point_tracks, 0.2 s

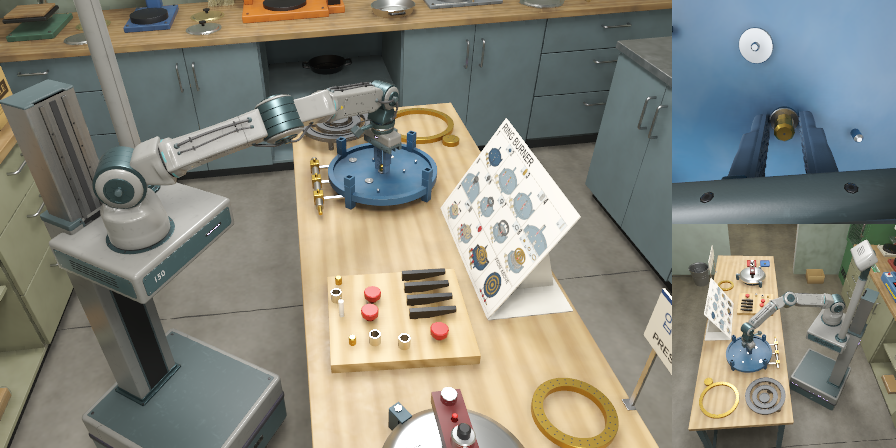R 136 -169 1642, 5 80 60, -60 -46 66, 25. Base. Camera 922, -5 -80 -60
0: (381.4, 128.7, 1.569)
1: (386.4, 168.4, 1.627)
2: (376.4, 162.4, 1.657)
base: (0.000, 0.000, 0.000)

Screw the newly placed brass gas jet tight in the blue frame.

0: (381.4, 128.6, 1.569)
1: (383.6, 166.7, 1.635)
2: (379.1, 164.0, 1.648)
